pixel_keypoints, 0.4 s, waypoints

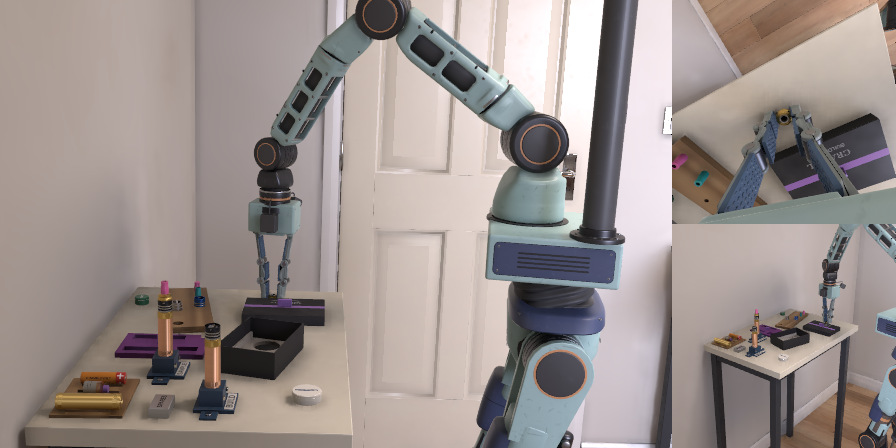R -129 132 1642, -4 98 21, 98 7 -18, 20. Base. Camera 498, 3 -98 -21

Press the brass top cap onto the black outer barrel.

R438469485431555484441555487 B500500500
